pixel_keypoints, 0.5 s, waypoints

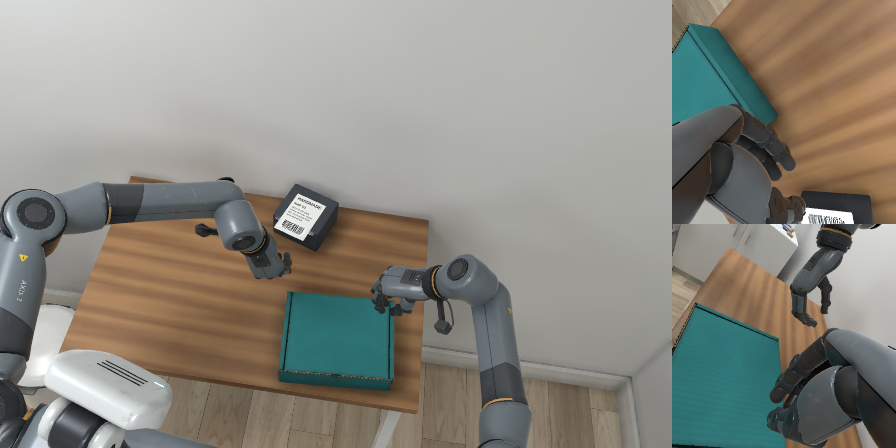R 106 168 1328, -14 55 82, -89 -44 14, 5, tips 17 36 124, 24 58 124, 6 58 125, -14 58 121. L -140 53 1412, 16 -28 95, -21 -95 -24, 25, tips 17 -26 123, 25 -67 125, 6 -68 125, -14 -68 121. Base. Camera 1323, 8 -59 -81

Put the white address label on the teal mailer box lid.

R565580501559628501545618501t500500500i500500500m500500500r500500500 L409592549434524518435549534t500500500i500500500m500500500r500500500 B500500500
